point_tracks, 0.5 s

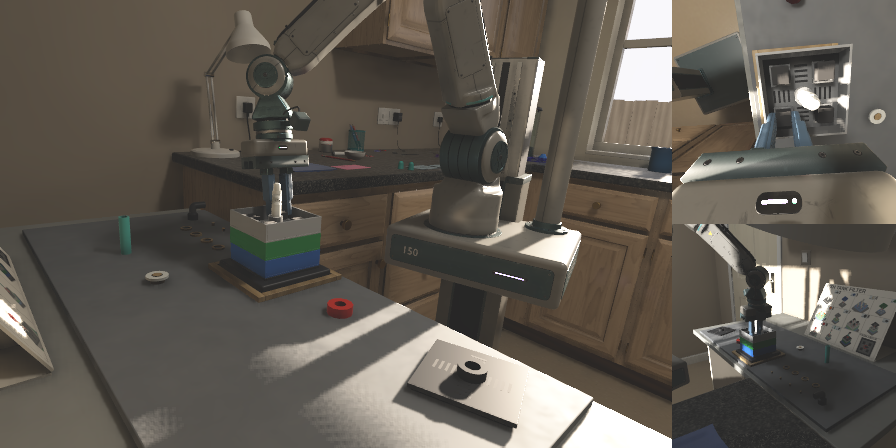R -102 -26 753, 5 99 13, -74 12 -66, 21. Camera 295, 7 -96 -26
0: (273.5, 139.8, 0.737)
1: (287.3, 207.1, 0.766)
2: (268.3, 209.4, 0.739)

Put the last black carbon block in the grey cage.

0: (273.1, 140.0, 0.737)
1: (290.4, 206.8, 0.771)
2: (264.5, 210.0, 0.734)
